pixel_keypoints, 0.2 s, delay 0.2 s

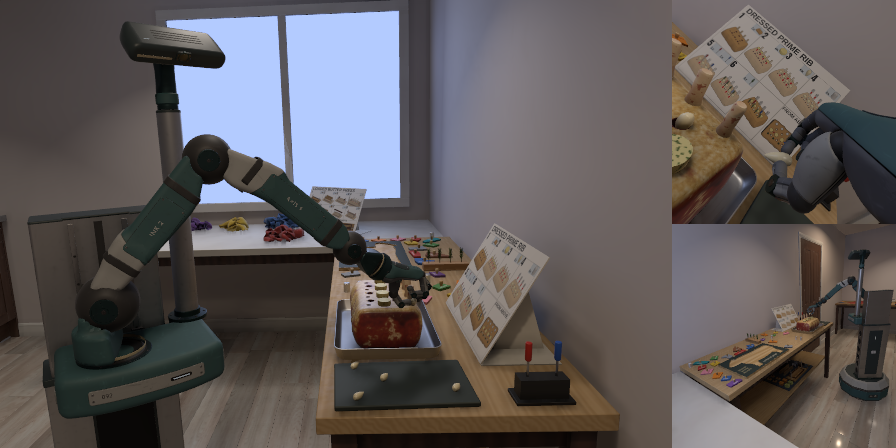R 192 196 1161, 29 90 33, 93 -34 11, 3, tips 18 33 107, 18 58 108, 6 44 67. Base. Camera 559, -3 -98 -19

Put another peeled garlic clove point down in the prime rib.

R555520543571586523575581527t499500498i500498499m500500500 B500500500
